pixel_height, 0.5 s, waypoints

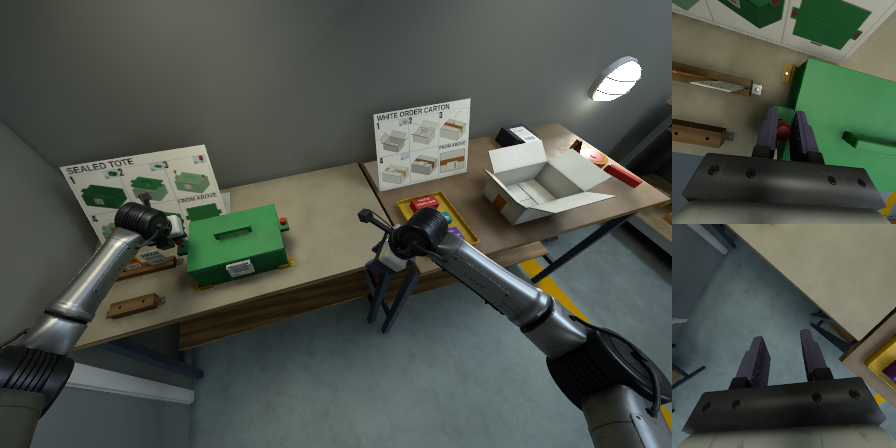R 102 564 325, -39 91 17, 40 0 92, 40. L -471 626 436, -14 91 38, 94 0 35, 19. Base. Camera 783, 0 79 61, 100 0 0

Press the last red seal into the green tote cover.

R376258220 L176239144500500500481 B500500500
